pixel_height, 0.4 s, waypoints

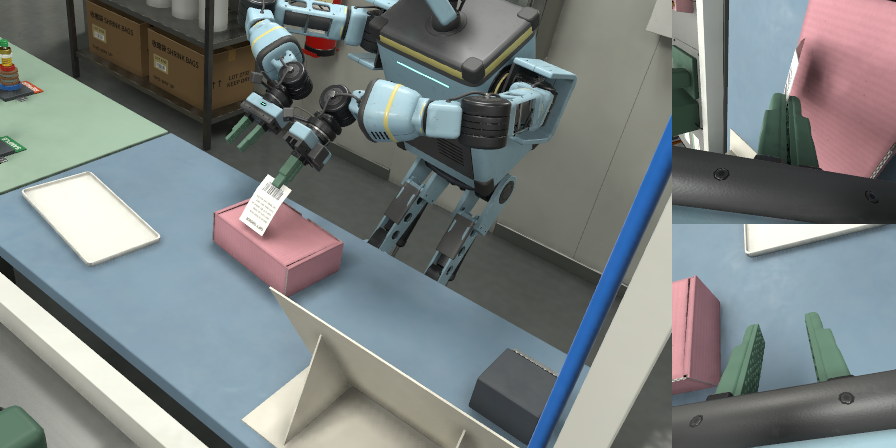R -137 789 1463, -59 58 -57, -69 0 72, 36. L -24 759 1249, -52 67 -53, 48 74 47, 0. Base. Camera 933, 7 56 83, 99 -12 0

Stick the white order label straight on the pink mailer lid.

R236141144 L282188156500500500500 B500500500
